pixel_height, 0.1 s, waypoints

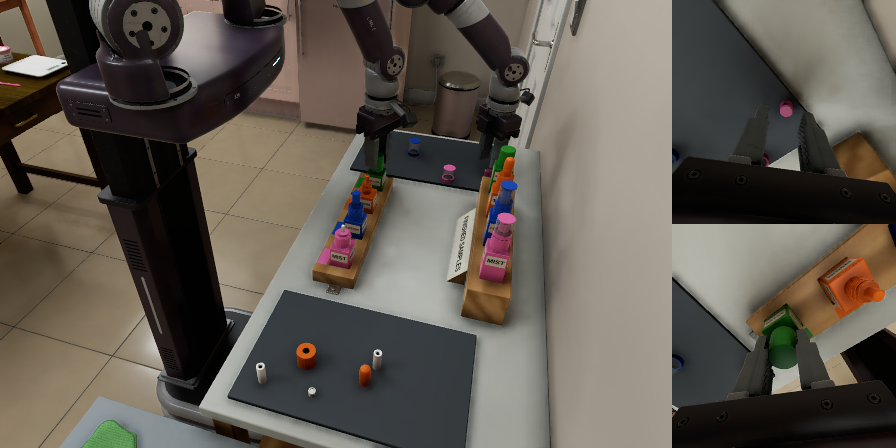R 94 557 927, 0 100 0, -70 0 -71, 28. L 371 597 1002, 0 100 0, 39 -1 -92, 35. Base. Camera 646, 0 62 78, 100 -1 0

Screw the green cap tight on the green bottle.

R376159088499581500490 L489157048 B500500500
